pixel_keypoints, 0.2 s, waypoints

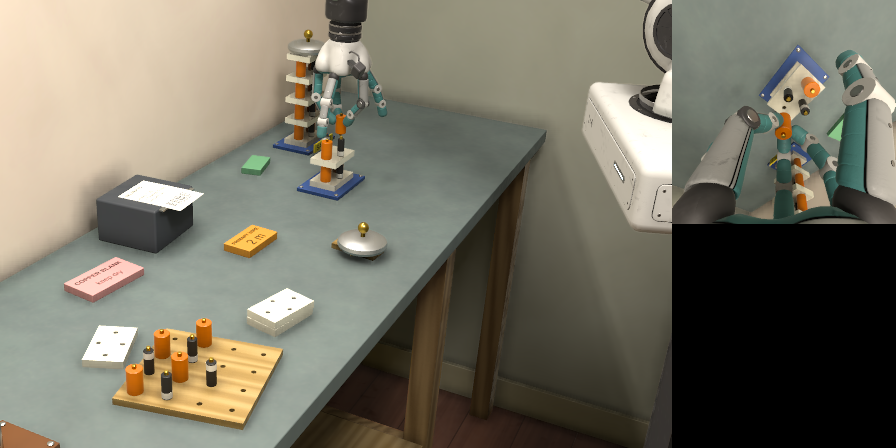R 9 -200 1697, -4 91 42, -77 -30 56, 14, tips 0 -15 146, 89 -29 145, 8 12 146, -9 13 146, -90 -29 145. Camera 673, 5 -90 -43

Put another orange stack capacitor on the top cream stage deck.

R507257504508352507499349502t500522485i500500500m488483487r513481486l500500500
